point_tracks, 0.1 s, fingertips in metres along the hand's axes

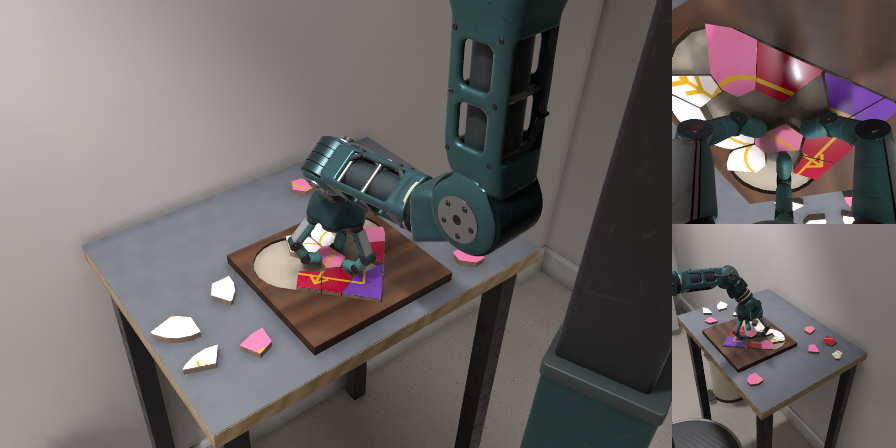R -3 59 1096, -6 78 63, -23 60 -76, 42, tips 0 -30 136, 25 14 136, -25 15 136. Base. Camera 731, 0 -80 -61
0: (337.7, 200.5, 1.020)
1: (337.8, 247.1, 1.120)
2: (328.8, 271.6, 1.072)
3 thumb: (0.000, -0.030, 0.136)
4 index: (0.025, 0.014, 0.136)
5 middle: (-0.025, 0.015, 0.136)
base: (0.000, 0.000, 0.000)

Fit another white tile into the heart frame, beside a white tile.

0: (334.3, 195.5, 1.017)
1: (337.5, 243.5, 1.115)
2: (328.6, 268.2, 1.066)
3 thumb: (0.000, -0.031, 0.136)
4 index: (0.027, 0.015, 0.137)
5 middle: (-0.027, 0.015, 0.136)
